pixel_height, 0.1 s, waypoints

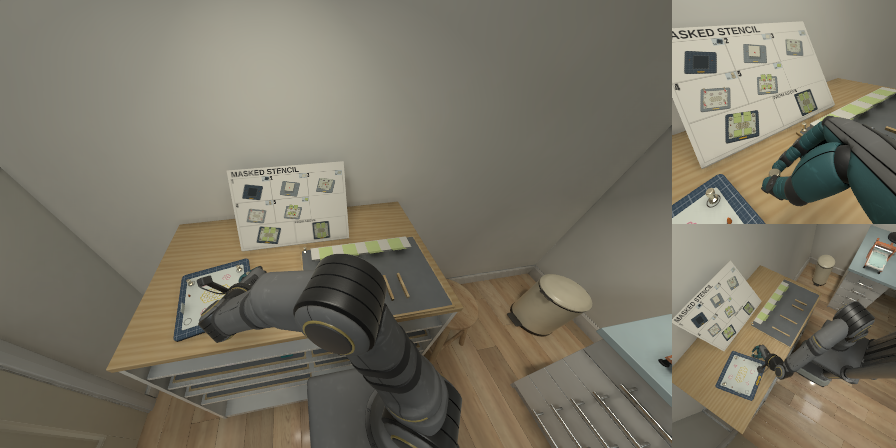R -253 547 380, -53 64 55, 72 0 70, 1, tips 14 29 105, 13 50 106, 5 37 56. Base. Camera 660, 0 68 74, 100 0 0

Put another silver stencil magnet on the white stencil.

R201298083500455500499t501505499i500494498m500500501 B500501500
